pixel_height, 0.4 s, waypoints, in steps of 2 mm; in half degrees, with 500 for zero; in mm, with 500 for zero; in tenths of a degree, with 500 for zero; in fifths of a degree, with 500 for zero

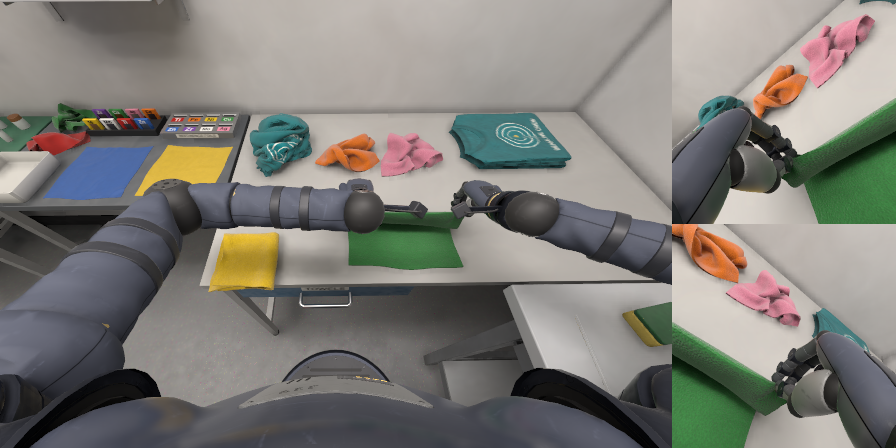R 311 500 377, 1 98 17, 2 -17 98, 0, tips 15 48 121, 22 58 126, 4 56 125, -12 50 122, -28 52 110. L 64 500 383, 1 98 18, -2 18 -98, 0, tips 16 -49 120, 23 -58 127, 4 -56 125, -12 -49 122, -27 -51 109. Base. Head 0 56. Camera 1427, 0 83 56, 100 0 0

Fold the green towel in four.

R455229449505500500500t506530481i497476488m501487494r500500500l500500500 L359227449505500501500t505470480i496527487m501513493r500500500l500500500 B500500500
